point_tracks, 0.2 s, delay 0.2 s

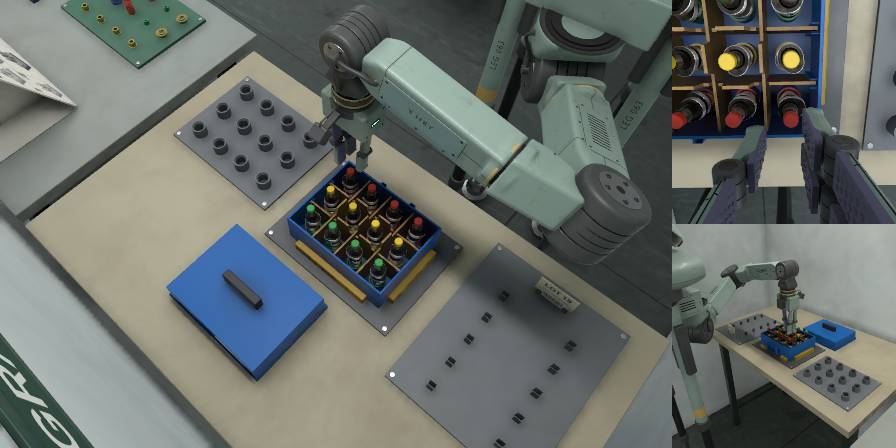R 29 -113 907, 2 48 88, -72 -60 34, 25. Base. Camera 890, -2 -47 -88
0: (352.8, 106.8, 0.801)
1: (362.4, 162.3, 0.899)
2: (342.6, 147.2, 0.914)
base: (0.000, 0.000, 0.000)

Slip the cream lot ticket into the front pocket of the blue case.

0: (394.7, 122.9, 0.777)
1: (397.8, 181.3, 0.872)
2: (380.5, 159.0, 0.894)
